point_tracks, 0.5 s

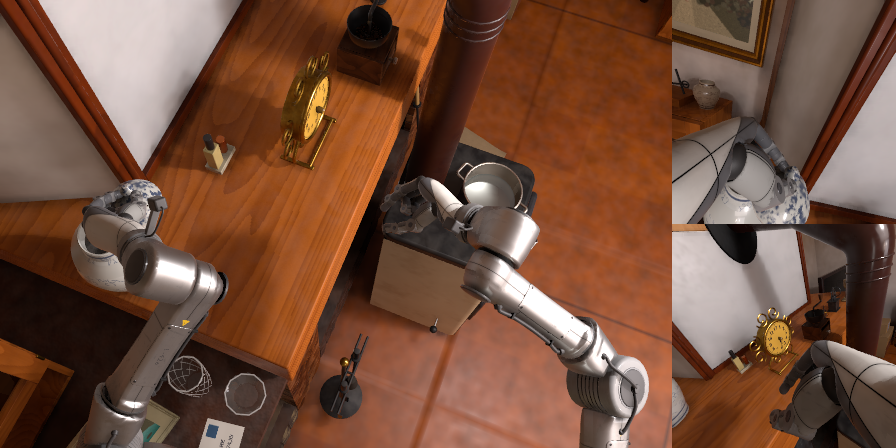R 93 -14 1123, -74 34 58, -5 -89 46, 13, tips 15 30 134, 17 71 135, 7 47 80, -11 44 71. L -347 -46 1053, 3 -46 89, 100 4 -1, 3, tips 17 -38 133, 17 -66 135, 7 -49 67, -11 -47 60. Camera 2596, 1 -38 -93
0: (445.0, 190.0, 1.053)
1: (388.5, 223.1, 1.115)
2: (386.9, 206.9, 1.130)
3: (0.015, 0.030, 0.134)
4: (0.017, 0.071, 0.135)
5: (0.007, 0.047, 0.080)
6: (-0.011, 0.044, 0.071)
10: (99.8, 229.4, 0.946)
11: (132.6, 195.5, 1.052)
12: (118.7, 195.0, 1.053)
13: (0.017, -0.038, 0.133)
14: (0.017, -0.066, 0.135)
15: (0.007, -0.049, 0.067)
16: (-0.011, -0.047, 0.060)

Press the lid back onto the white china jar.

0: (445.1, 190.0, 1.053)
1: (388.6, 223.2, 1.115)
2: (387.0, 206.8, 1.130)
4: (0.016, 0.070, 0.135)
5: (0.007, 0.047, 0.079)
6: (-0.011, 0.044, 0.070)
10: (56.0, 260.4, 0.945)
11: (91.9, 223.1, 1.051)
12: (79.9, 222.6, 1.051)
13: (0.021, -0.077, 0.113)
14: (0.025, -0.026, 0.113)
16: (-0.011, -0.047, 0.059)
